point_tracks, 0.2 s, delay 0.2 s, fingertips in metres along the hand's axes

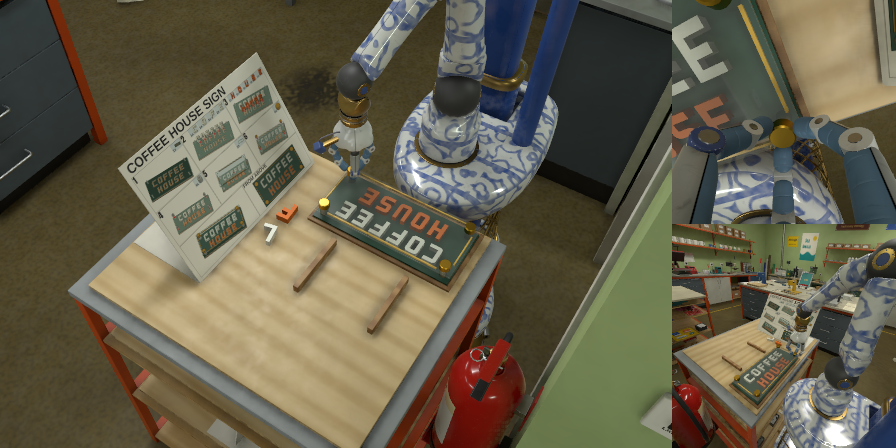R 38 -129 1556, 0 64 77, -8 -77 63, 21, tips 0 -20 147, 16 9 146, -16 8 147. Base. Camera 1209, 1 -62 -79
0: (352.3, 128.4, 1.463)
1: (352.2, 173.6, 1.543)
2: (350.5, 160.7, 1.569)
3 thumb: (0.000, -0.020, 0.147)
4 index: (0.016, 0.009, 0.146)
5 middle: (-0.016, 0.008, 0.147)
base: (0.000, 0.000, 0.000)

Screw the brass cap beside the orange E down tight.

0: (352.5, 128.3, 1.463)
1: (358.7, 172.6, 1.545)
2: (344.0, 161.6, 1.567)
3 thumb: (0.000, -0.023, 0.146)
4 index: (0.019, 0.011, 0.146)
5 middle: (-0.020, 0.011, 0.146)
